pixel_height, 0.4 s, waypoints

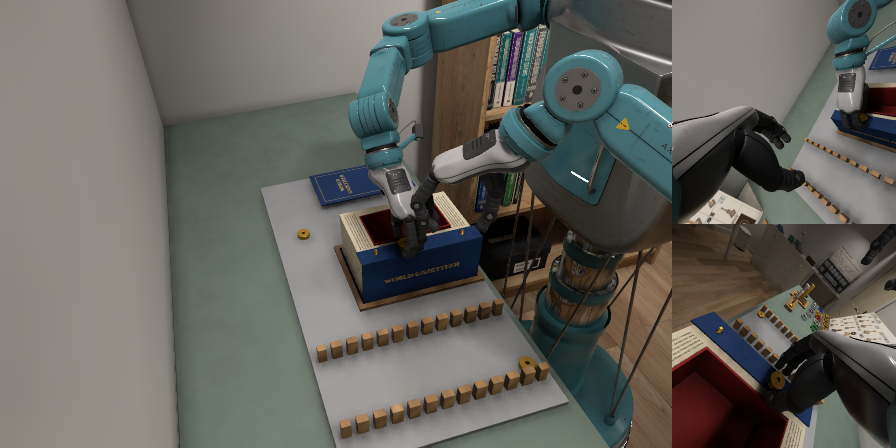R 87 619 697, 0 100 0, 32 0 -95, 35, tips 15 21 124, 24 72 125, 6 72 125. L 133 437 527, 0 100 0, 99 0 -16, 46, tips 15 -16 124, 24 -77 125, 7 -77 125. Base. Camera 748, -3 64 77, 100 5 0

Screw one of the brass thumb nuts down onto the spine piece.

R404239130500444500497t500503500i500498500m500497500 L457220311500500500499t500500500i500500500m500500500
